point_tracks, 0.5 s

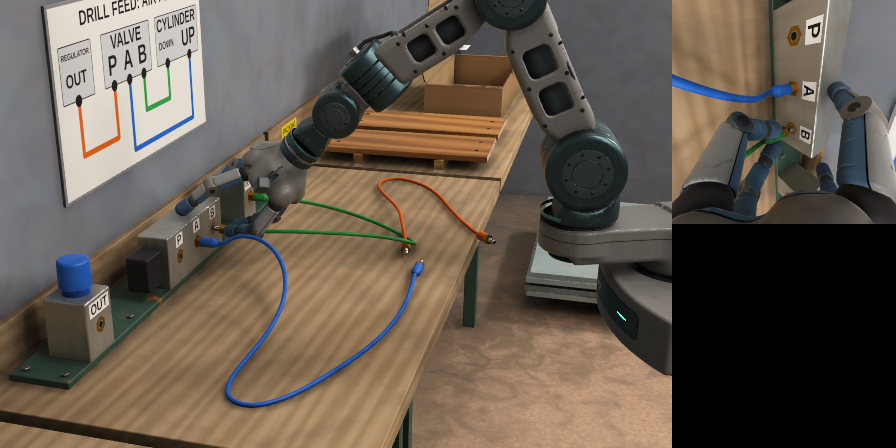R -166 -4 1500, -65 62 44, -30 -74 60, 82, tips 0 -17 154, 85 0 159, 0 85 159, -18 0 155. Base. Camera 1445, -1 -94 -35
0: (277.1, 171.0, 1.447)
1: (236.5, 245.1, 1.469)
2: (221.4, 196.5, 1.530)
3: (0.000, -0.017, 0.154)
4: (0.085, 0.000, 0.159)
5: (0.000, 0.085, 0.159)
6: (-0.018, 0.000, 0.155)
base: (0.000, 0.000, 0.000)

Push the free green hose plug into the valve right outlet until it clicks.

0: (272.8, 170.8, 1.448)
1: (231.1, 241.0, 1.475)
2: (218.6, 199.8, 1.527)
3: (0.000, 0.007, 0.140)
4: (0.086, 0.000, 0.159)
6: (0.024, 0.000, 0.120)
